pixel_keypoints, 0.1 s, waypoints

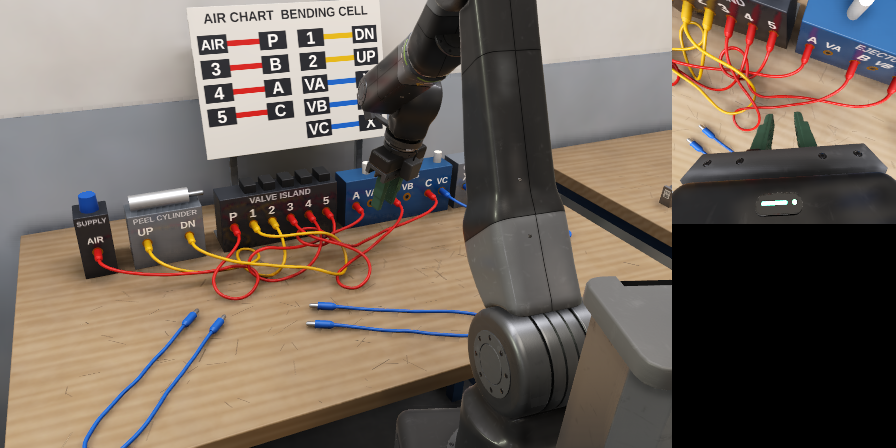R 92 -47 1157, -20 76 62, 69 -34 63, 28. Base. Camera 642, 2 -88 -48

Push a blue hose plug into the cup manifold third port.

R541418417515512409529493422 B500500500
